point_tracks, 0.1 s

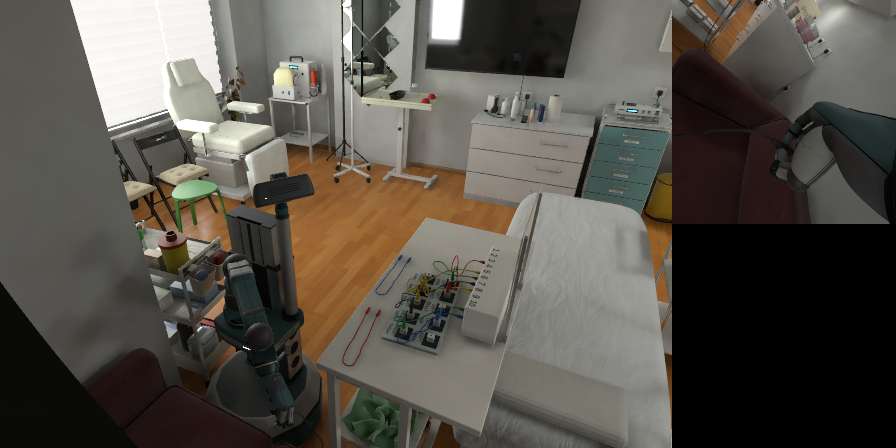R -149 535 1158, -9 96 26, 59 26 -77, 2, tips 18 34 106, 19 57 107, 6 45 62. Base. Camera 1915, -3 -87 -49
0: (282.0, 384.3, 1.127)
1: (277.2, 420.6, 1.166)
2: (281.2, 425.7, 1.149)
3: (0.018, 0.034, 0.106)
4: (0.019, 0.057, 0.107)
5: (0.006, 0.045, 0.062)
base: (0.000, 0.000, 0.000)

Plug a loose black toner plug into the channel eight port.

0: (281.4, 378.6, 1.116)
1: (276.7, 415.6, 1.154)
2: (280.4, 420.2, 1.139)
3: (0.018, 0.040, 0.104)
4: (0.019, 0.052, 0.104)
